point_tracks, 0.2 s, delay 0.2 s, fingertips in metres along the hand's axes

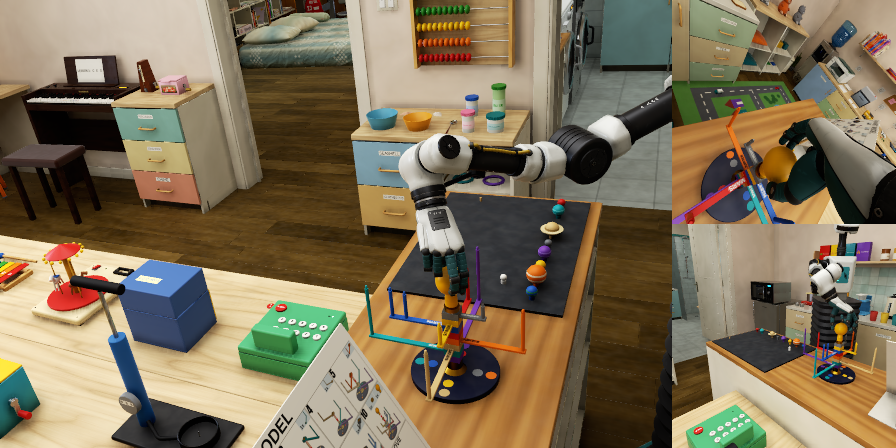R 216 102 1172, 13 88 46, 14 44 -89, 57, tips 15 10 125, 24 83 126, 6 82 125, -10 40 66, -21 39 59. Base. Camera 894, -13 -88 -46
0: (447.1, 221.0, 1.117)
1: (444.0, 266.8, 1.206)
2: (456.4, 288.2, 1.138)
3 thumb: (0.015, 0.010, 0.125)
4 index: (0.024, 0.083, 0.126)
5 middle: (0.006, 0.082, 0.125)
6 ring: (-0.010, 0.040, 0.066)
7 little: (-0.021, 0.039, 0.059)
base: (0.000, 0.000, 0.000)

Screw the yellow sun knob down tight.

0: (446.9, 221.2, 1.118)
1: (449.7, 268.0, 1.201)
2: (450.2, 287.3, 1.144)
3 thumb: (0.015, 0.019, 0.124)
4 index: (0.023, 0.077, 0.125)
5 middle: (0.006, 0.075, 0.124)
6 ring: (-0.010, 0.040, 0.065)
